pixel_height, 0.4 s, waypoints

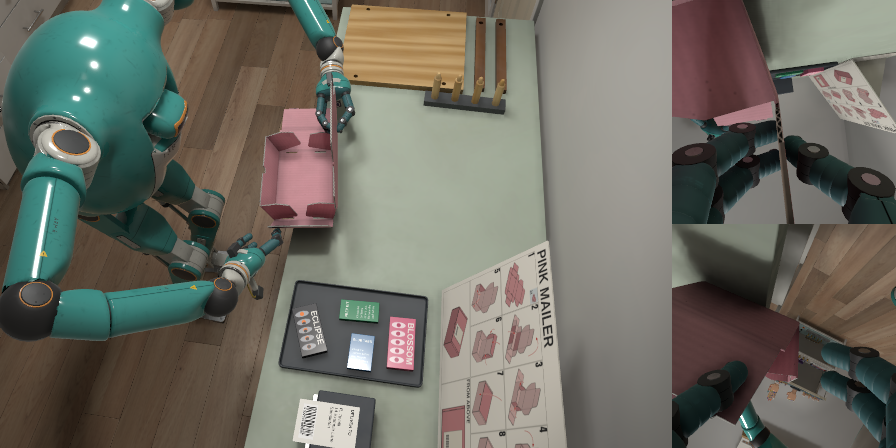R -195 1017 569, 21 53 82, -89 45 -6, 53, tips 0 -35 146, 12 35 147, -12 35 147. L -30 990 862, 7 19 -98, 98 -21 3, 0, tips 0 6 145, 12 -9 146, -12 -6 146. Base. Camera 1095, -3 86 51, 100 3 0

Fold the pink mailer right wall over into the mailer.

R272207104468464466502t500498500i500500500m500500500 L336128101501500500500t500473483i500526486m500511495 B500500500
